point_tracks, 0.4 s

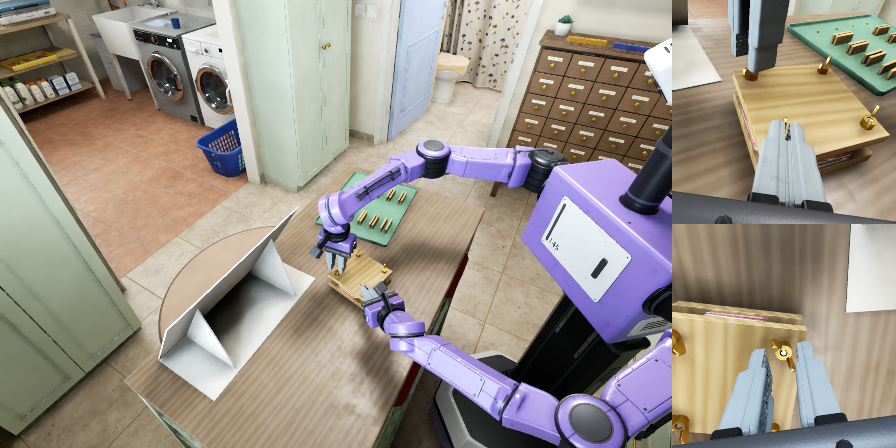R 3 118 1032, 1 74 67, -91 -27 31, 22. L 81 180 981, -36 -30 89, 92 -26 28, 2. Base. Camera 868, -1 -74 -67
0: (335.9, 234.1, 0.951)
1: (343.0, 267.2, 1.025)
2: (329.3, 262.5, 1.038)
10: (386.9, 313.4, 0.875)
11: (369.0, 289.0, 0.984)
12: (361.6, 291.6, 0.978)
base: (0.000, 0.000, 0.000)

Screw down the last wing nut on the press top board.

0: (336.1, 237.0, 0.958)
1: (343.1, 269.6, 1.032)
2: (329.6, 264.9, 1.045)
10: (386.9, 313.7, 0.874)
11: (368.6, 289.4, 0.983)
12: (361.9, 291.8, 0.978)
